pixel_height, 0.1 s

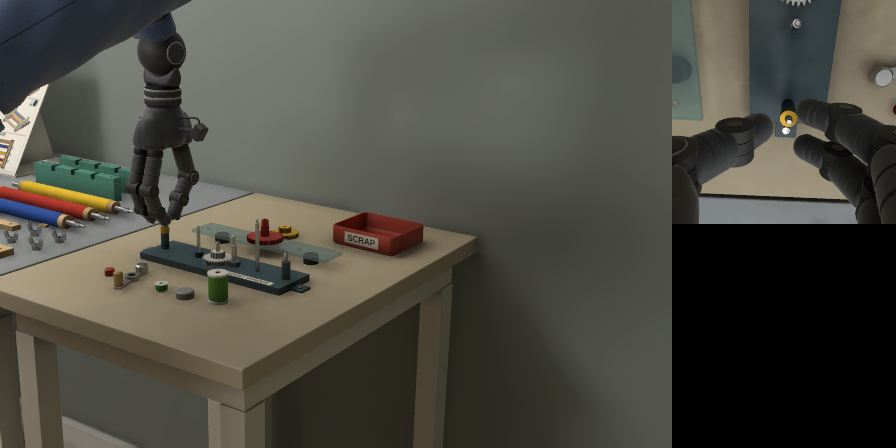R -276 428 1486, -1 100 0, -55 0 -83, 16, tips 0 -20 176, 15 19 178, -15 19 178. Base. Camera 506, 1 29 96, 100 -2 0

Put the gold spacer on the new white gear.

R165211075500500500501t500500500i500500500m500500500 B500500500
